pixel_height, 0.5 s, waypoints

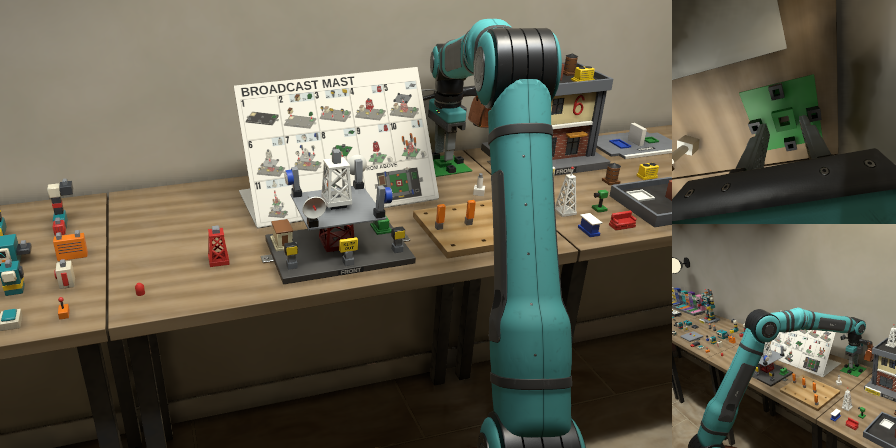R 264 667 1594, 0 100 0, -31 0 95, 43. Camera 707, 0 48 88, 100 0 0

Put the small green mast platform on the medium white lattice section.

R442158020
